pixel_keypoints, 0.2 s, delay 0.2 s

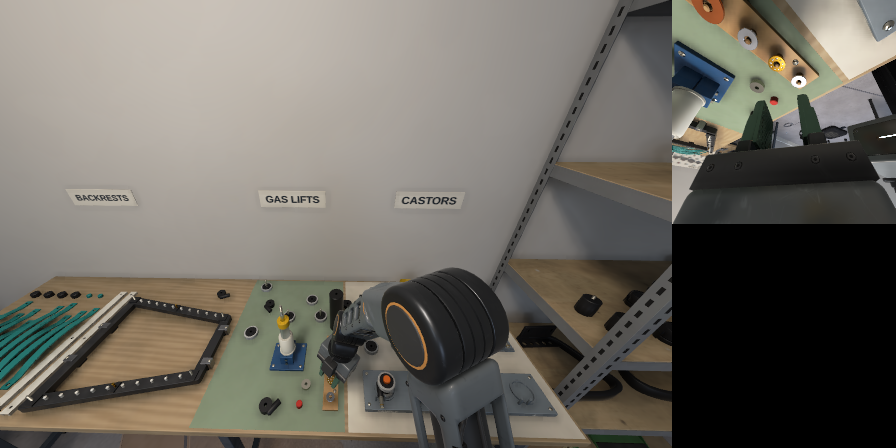R -13 415 620, -25 87 42, 76 45 -48, 33. Base. Camera 766, 0 -87 -49

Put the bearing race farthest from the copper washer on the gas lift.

R494715502485744511503757523 B500500500
